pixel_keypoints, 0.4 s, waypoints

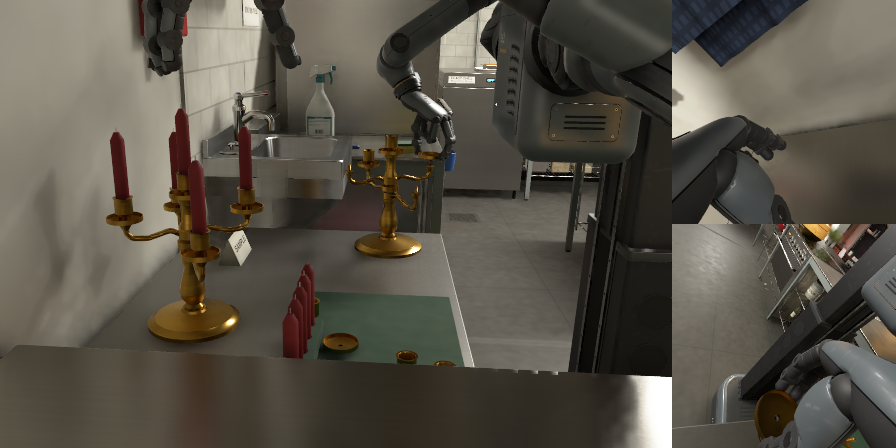R 218 -167 1405, -1 95 31, 77 21 -61, 50, tips 17 13 124, 26 79 125, 6 80 125, -14 43 57. L -94 -148 536, -1 95 30, 86 -15 49, 96, tips 17 13 122, 29 -106 123, 6 -107 125, -18 -107 121. Base. Camera 1280, 1 -95 -30

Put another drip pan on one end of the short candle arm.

R597313500584389497604394504t500511499i500494500m500493499r500500500 L386089499 B500500500
